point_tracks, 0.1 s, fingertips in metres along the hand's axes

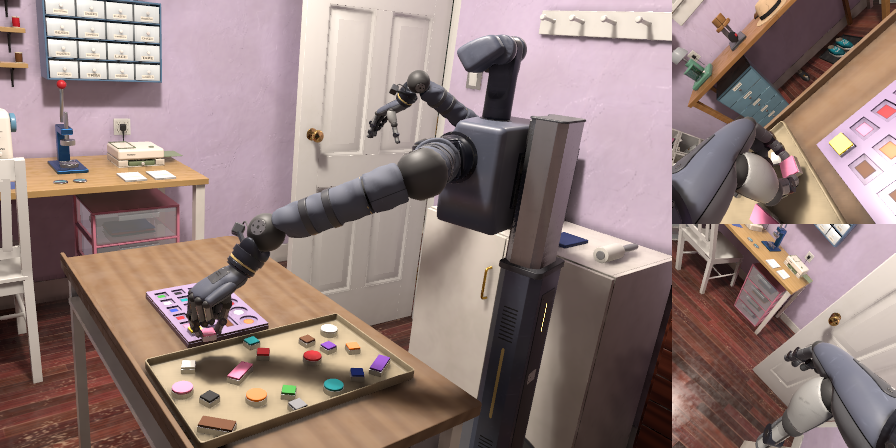R 161 -294 1966, -8 95 30, -73 -26 63, 96, tips 15 -12 123, 21 106 124, 4 106 125, -13 107 122, -28 104 102. L -247 204 1123, -8 95 30, 87 -8 48, 11, tips 15 -29 124, 16 -65 126, 7 -44 67, -10 -40 60, -21 -39 54. Camera 616, 8 -95 -30
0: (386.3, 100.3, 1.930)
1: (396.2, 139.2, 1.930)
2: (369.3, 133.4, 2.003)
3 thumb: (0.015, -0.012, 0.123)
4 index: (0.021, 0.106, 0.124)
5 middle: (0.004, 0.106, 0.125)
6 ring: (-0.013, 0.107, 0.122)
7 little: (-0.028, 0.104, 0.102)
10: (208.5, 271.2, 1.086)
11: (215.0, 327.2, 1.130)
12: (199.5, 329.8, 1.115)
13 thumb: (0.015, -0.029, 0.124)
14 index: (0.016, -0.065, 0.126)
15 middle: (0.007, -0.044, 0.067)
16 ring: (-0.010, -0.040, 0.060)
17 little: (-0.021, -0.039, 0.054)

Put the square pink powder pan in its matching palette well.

0: (386.2, 100.4, 1.930)
1: (396.1, 139.2, 1.930)
2: (369.2, 133.4, 2.003)
10: (199.8, 260.4, 1.120)
11: (203.8, 315.5, 1.162)
12: (194.0, 317.3, 1.151)
13 thumb: (0.016, -0.041, 0.121)
14 index: (0.017, -0.053, 0.123)
15 middle: (0.007, -0.044, 0.065)
16 ring: (-0.010, -0.041, 0.057)
17 little: (-0.021, -0.040, 0.053)
